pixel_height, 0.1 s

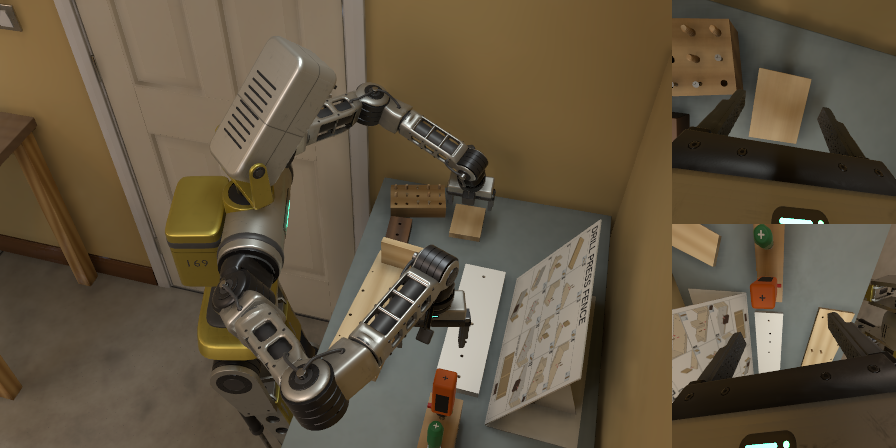R 115 1129 766, 0 100 0, -100 0 4, 104. L 284 1369 1358, 10 94 32, 96 0 -29, 92. Base. Camera 1445, -4 73 69, 100 5 0

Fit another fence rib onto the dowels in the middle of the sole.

R429339316 L470204066500498500500 B500500500
